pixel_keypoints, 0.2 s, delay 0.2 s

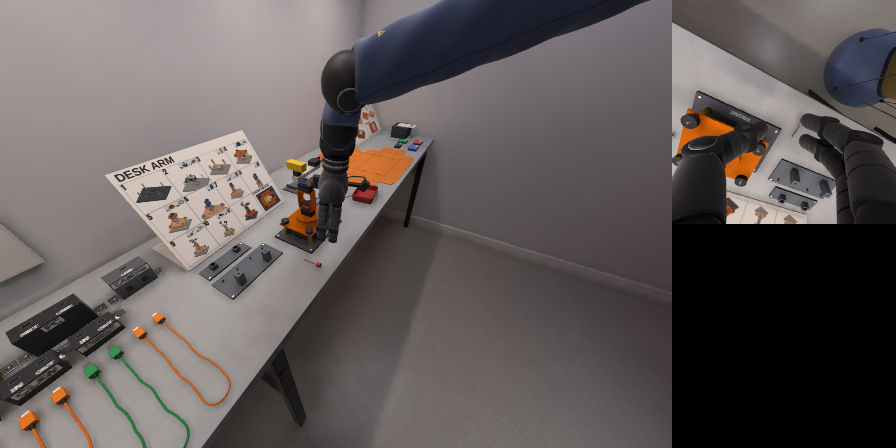R -19 12 619, -9 79 61, -10 60 -79, 42, tips 0 -33 176, 15 31 178, -15 32 178. Base. Head 3 38. Camera 1283, 0 -78 -62

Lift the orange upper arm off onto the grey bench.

R511390496504442506500461498t500500500i500500500m500501500 B500500500
